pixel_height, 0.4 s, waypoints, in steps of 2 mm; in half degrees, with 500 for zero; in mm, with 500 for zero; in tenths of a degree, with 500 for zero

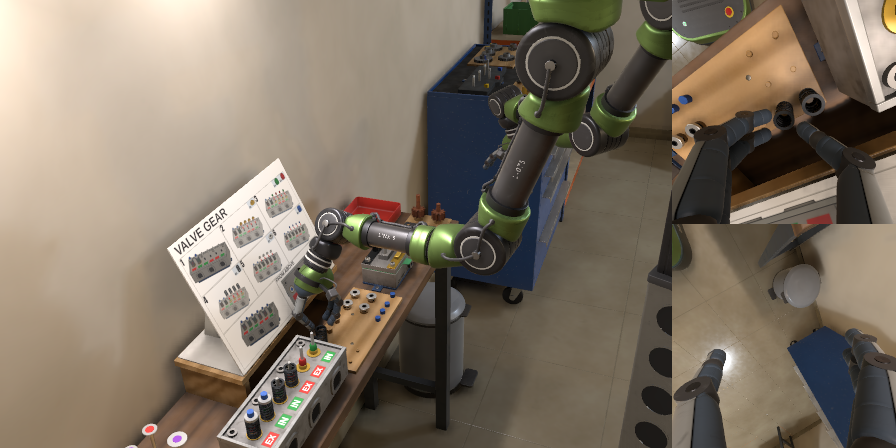R 439 908 1800, -12 96 26, -67 -27 69, 126, tips 0 -75 146, 12 74 147, -12 74 147. L -111 954 1229, 3 100 1, -88 3 -48, 27, tips 0 23 145, 12 -22 146, -12 -21 146. Base. Camera 1867, -4 50 87, 100 8 0

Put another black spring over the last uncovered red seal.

R508175480 L320327446500500500499t500500500i500500500m500500500
